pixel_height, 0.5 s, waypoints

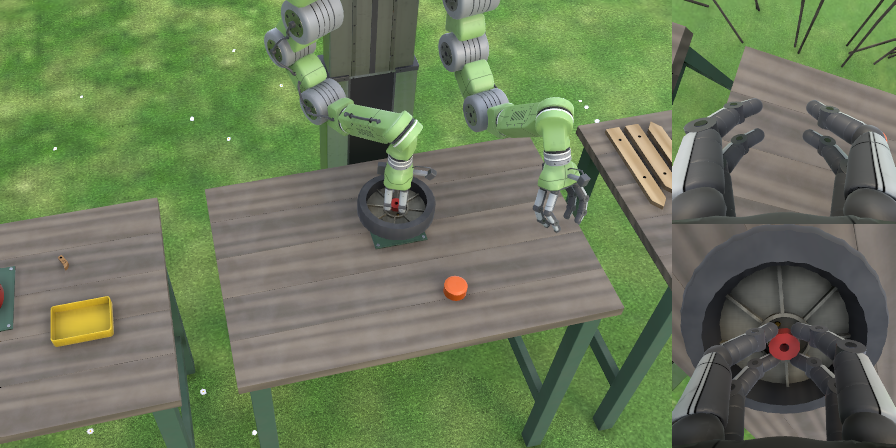R 150 1504 1300, 0 100 0, -18 0 -98, 13, tips 19 -13 146, 18 15 146, -18 14 146, -18 -14 147. L 527 1405 1158, 18 88 -43, -88 -5 -48, 45, tips 18 30 146, 18 -30 146, -18 -30 146, -18 30 147. Base. Camera 1593, 0 77 63, 100 0 0

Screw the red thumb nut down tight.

R395201089500497500515t499492501i500507500m500508500r500491500 L561219188500500500501t500500500i500501500m500500500r500500500 B500500500
